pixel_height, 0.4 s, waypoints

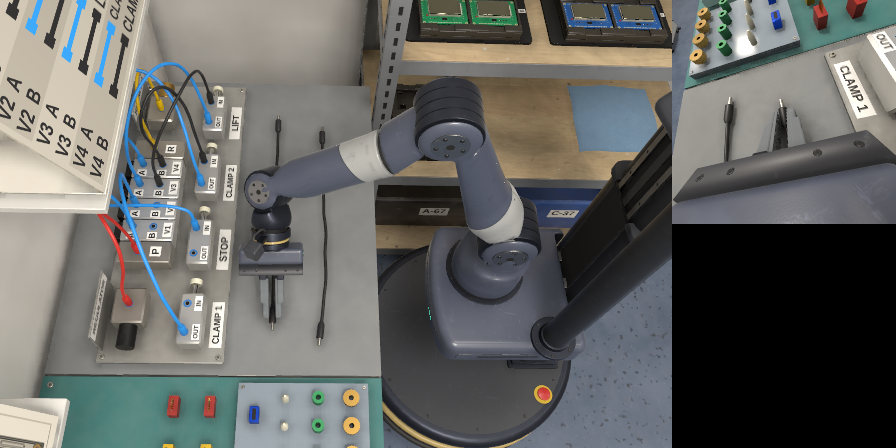R -73 1057 398, 2 68 -73, -100 -1 -3, 11. Base. Camera 1073, 3 88 48, 100 -4 0

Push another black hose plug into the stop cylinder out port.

R270307023507495500489 B500500500
